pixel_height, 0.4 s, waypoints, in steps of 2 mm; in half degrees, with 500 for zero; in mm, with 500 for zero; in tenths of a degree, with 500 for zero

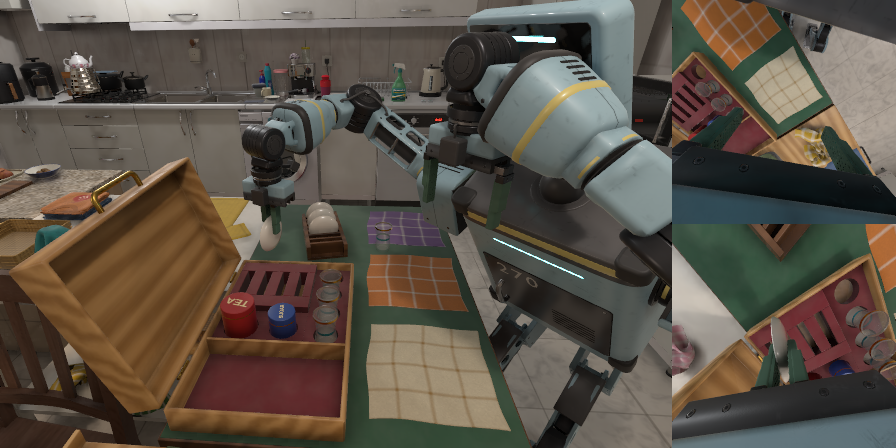R -158 422 793, 0 100 0, 91 0 -41, 12. L 188 249 531, 0 100 0, 59 0 -81, 110. Base. Camera 1386, -1 46 89, 100 1 0

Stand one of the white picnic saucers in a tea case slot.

R244243475500462500497 L458205568500500500500 B500500500
